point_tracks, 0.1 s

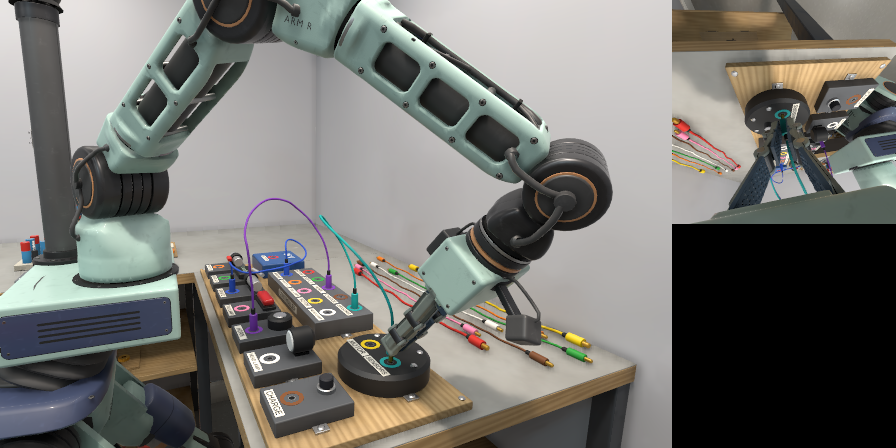R 86 151 523, -41 67 62, -77 10 -63, 11. Base. Camera 309, 1 -99 -17
0: (454.7, 285.4, 0.448)
1: (407.6, 333.9, 0.532)
2: (392.1, 340.4, 0.513)
base: (0.000, 0.000, 0.000)

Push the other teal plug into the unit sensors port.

0: (454.2, 290.3, 0.449)
1: (404.8, 339.2, 0.530)
2: (394.7, 343.5, 0.518)
